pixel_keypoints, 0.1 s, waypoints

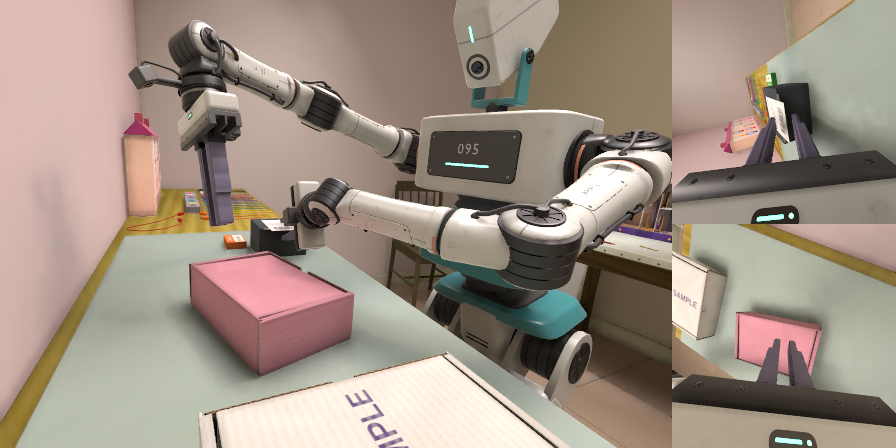R -172 -10 514, 15 99 -3, -64 12 76, 15. L -114 11 804, -41 19 89, 11 98 -16, 30. Base. Camera 1072, 6 -98 -21

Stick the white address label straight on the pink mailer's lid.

R374372500390487500381491500 L467485498452507501451495495 B500500500
